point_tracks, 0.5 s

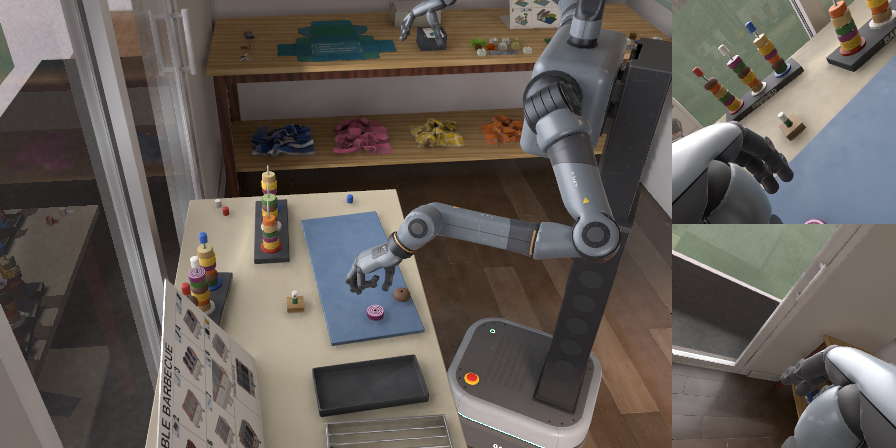R 261 -565 1976, 1 80 60, -89 -27 38, 96, tips 17 -13 122, 29 106 123, 6 107 125, -18 107 121. L 84 145 1523, 1 80 60, 100 0 -1, 46, tips 16 -15 124, 26 -78 124, 6 -78 125, -13 -41 67. Base. Camera 1121, -1 -80 -60
0: (423.5, -1.8, 1.905)
1: (438.7, 41.0, 1.955)
2: (403.0, 34.9, 1.998)
3: (0.017, -0.013, 0.122)
4: (0.029, 0.106, 0.123)
5: (0.006, 0.107, 0.125)
6: (-0.018, 0.107, 0.121)
10: (372.1, 245.1, 1.451)
11: (384.8, 284.6, 1.523)
12: (356.5, 284.7, 1.523)
13: (0.016, -0.015, 0.124)
14: (0.026, -0.078, 0.124)
15: (0.006, -0.078, 0.125)
16: (-0.013, -0.041, 0.067)
base: (0.000, 0.000, 0.000)

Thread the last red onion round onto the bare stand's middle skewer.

0: (423.2, -1.6, 1.905)
1: (438.4, 41.1, 1.955)
2: (402.8, 35.0, 1.999)
10: (376.9, 257.2, 1.457)
11: (389.5, 296.1, 1.529)
12: (361.2, 296.2, 1.529)
14: (0.027, -0.079, 0.125)
